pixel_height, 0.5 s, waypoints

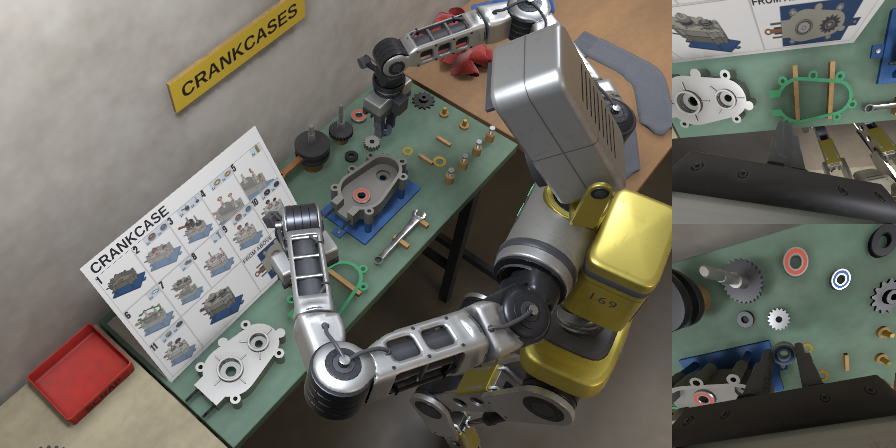R 106 1193 1070, 0 100 0, 65 0 76, 30. L -58 1150 636, 0 100 0, 86 0 51, 0. Base. Camera 1282, 0 83 56, 100 0 0

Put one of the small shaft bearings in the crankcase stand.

R383156106500500500492 L306285131 B500500500
